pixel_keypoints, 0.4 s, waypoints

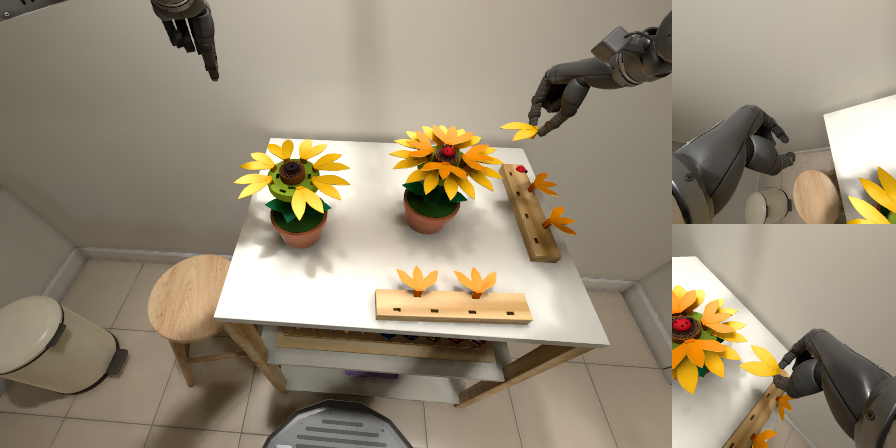R 363 -178 561, -9 62 78, -23 -77 59, 2, tips 15 34 124, 16 58 126, 7 43 73, -10 40 64, -21 39 58. L -211 -270 541, 1 61 80, 27 76 -59, 8, tips 15 -31 125, 16 -63 126, 7 -44 74, -10 -41 66, -21 -39 59. Base. Head 5 49. Camera 1358, -1 -61 -79

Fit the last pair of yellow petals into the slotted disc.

R684193358647326380639318375t500502500i500498500m500500500r500500500l500500500 L351143500378270503377261497t500500500i500500500m500500500r500500499l500500500 B500500500
